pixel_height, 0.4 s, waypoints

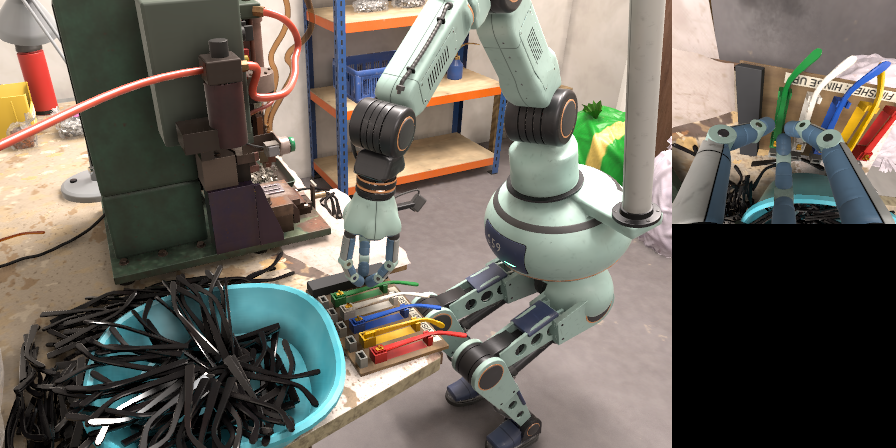R 33 540 784, -10 99 -2, 5 -2 -100, 11, tips 0 -21 147, 8 4 147, -9 5 147. Base. Camera 593, -1 49 87, 100 3 0

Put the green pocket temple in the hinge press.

R371275050502463503499t500501500i500500499m501500499 B500500500
